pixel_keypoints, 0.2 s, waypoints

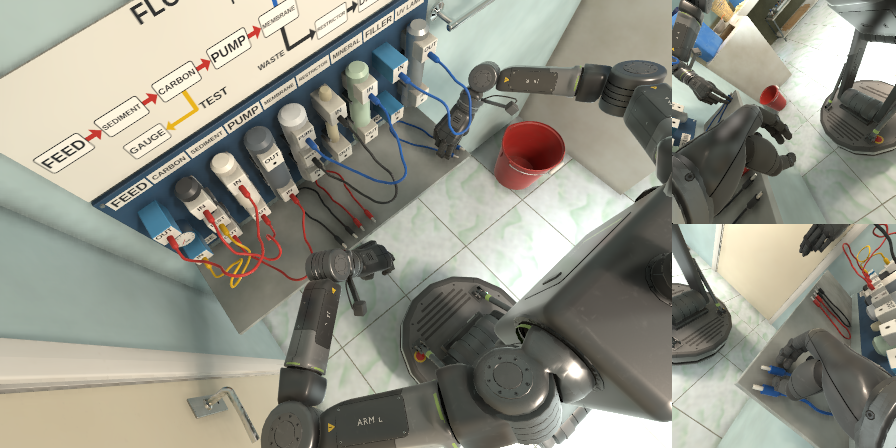R 336 -218 1071, 11 36 92, -68 71 -20, 20, tips 15 29 124, 24 65 126, 6 65 125, -10 40 66, -22 39 60. L 104 123 922, 11 37 92, -89 46 -8, 21, tips 15 -29 125, 24 -65 126, 6 -65 125, -10 -40 67, -22 -39 60. Base. Camera 972, -11 -36 -92

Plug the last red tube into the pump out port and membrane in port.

R637365463632394468622412466i500500500m500500500r500500500l500500500 L539552499532577499547564500t500500500i500500500m500499500r500499500l500500500 B500499500
